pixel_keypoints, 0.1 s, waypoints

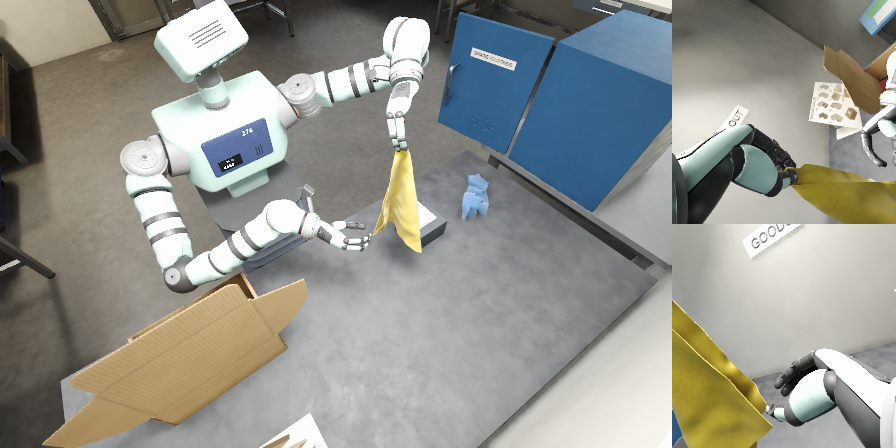R 68 19 803, 89 -13 44, 40 71 -58, 16, tips 13 25 104, 18 54 105, 4 54 105. L 129 -156 663, 20 86 47, 33 -51 79, 0, tips 12 -35 103, 17 -45 105, 4 -46 104. Base. Camera 925, -7 -60 -79

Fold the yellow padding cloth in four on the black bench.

R488524503530506501535519507t500501500m500500500 L556286500564379500563384500t502495498i500505498m500500500 B500500500
